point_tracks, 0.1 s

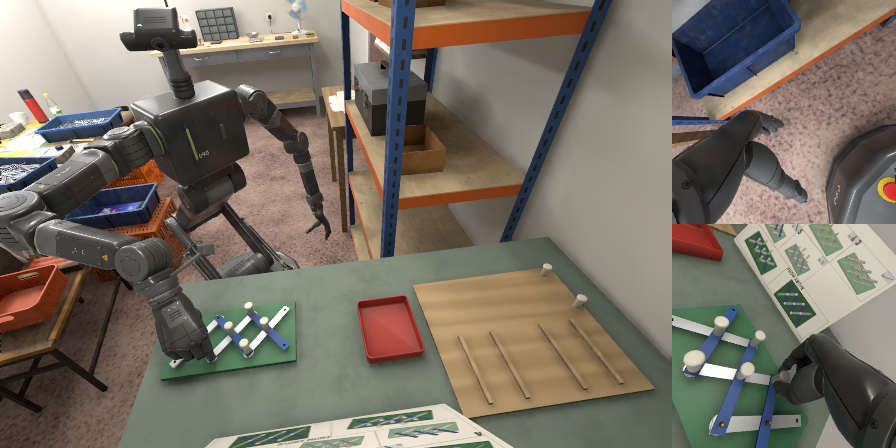R -265 258 623, 8 78 63, 60 46 -65, 4, tips 14 33 125, 16 59 126, 7 45 63, -10 43 56, -21 42 51. L -104 61 1682, -45 79 40, -87 -29 -41, 96, tips 15 12 123, 21 -106 124, 4 -106 125, -13 -107 122, -28 -104 102. Base. Camera 1472, -6 -76 -65
0: (183.4, 314.4, 0.548)
1: (204.5, 344.4, 0.631)
2: (208.3, 353.0, 0.615)
3: (0.014, 0.033, 0.125)
4: (0.016, 0.059, 0.126)
5: (0.007, 0.045, 0.063)
6: (-0.010, 0.043, 0.056)
7: (-0.021, 0.042, 0.051)
10: (325.7, 216.6, 1.633)
11: (306.8, 231.1, 1.658)
12: (325.4, 236.8, 1.705)
13: (0.015, 0.012, 0.123)
14: (0.021, -0.106, 0.124)
15: (0.004, -0.106, 0.125)
16: (-0.013, -0.107, 0.122)
17: (-0.028, -0.104, 0.102)
base: (0.000, 0.000, 0.000)

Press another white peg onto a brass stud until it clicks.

0: (183.5, 314.8, 0.548)
1: (204.5, 344.5, 0.632)
2: (208.5, 353.6, 0.615)
3: (0.015, 0.031, 0.125)
4: (0.016, 0.060, 0.126)
6: (-0.010, 0.042, 0.057)
10: (325.7, 216.6, 1.633)
11: (306.7, 231.1, 1.658)
12: (325.4, 236.8, 1.705)
